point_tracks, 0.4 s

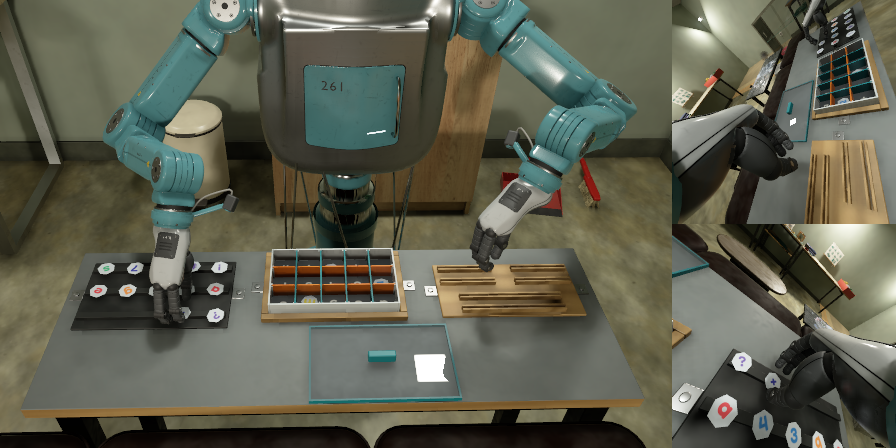R -259 134 988, -1 76 65, -18 64 -75, 33, tips 15 23 125, 24 70 125, 6 71 126. L 248 51 959, -2 75 66, 75 -43 51, 12, tips 13 -33 124, 21 -61 125, 4 -61 125. Base. Camera 784, 1 -75 -66
0: (167.4, 250.8, 0.910)
1: (185.4, 292.1, 1.008)
2: (173.6, 315.4, 0.968)
3: (0.015, 0.023, 0.125)
4: (0.024, 0.070, 0.125)
5: (0.006, 0.071, 0.126)
10: (503.9, 196.7, 0.880)
11: (494.8, 250.2, 0.967)
12: (482.5, 259.3, 0.951)
13: (0.013, -0.033, 0.124)
14: (0.021, -0.061, 0.125)
15: (0.004, -0.061, 0.125)
base: (0.000, 0.000, 0.000)

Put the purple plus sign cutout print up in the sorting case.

0: (168.3, 255.8, 0.918)
1: (185.8, 296.5, 1.015)
2: (174.0, 319.7, 0.976)
3: (0.016, 0.023, 0.124)
4: (0.024, 0.071, 0.125)
10: (503.8, 196.5, 0.880)
11: (494.8, 250.0, 0.967)
12: (482.3, 259.3, 0.951)
15: (0.004, -0.061, 0.126)
